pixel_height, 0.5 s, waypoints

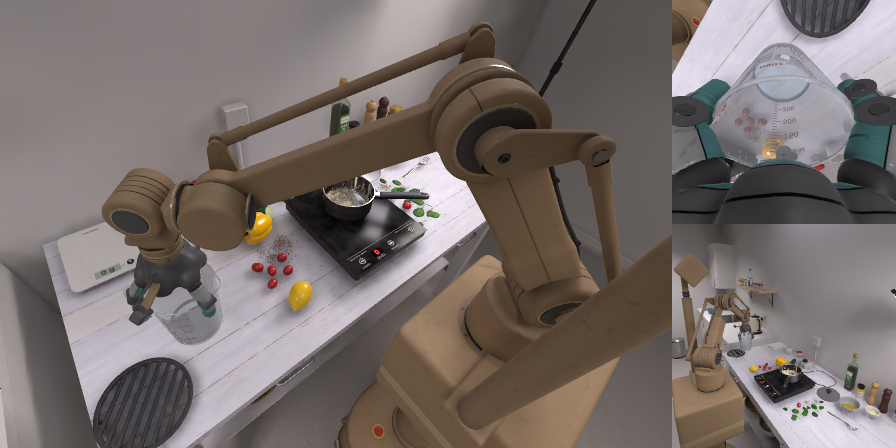R -234 521 312, -2 100 1, -85 -2 52, 108, tips 0 -65 119, 56 32 119, -56 32 119. Camera 755, 7 72 69, 100 -9 0

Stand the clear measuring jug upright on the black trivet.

R125352204500500500485t500525498i468482493m532481494
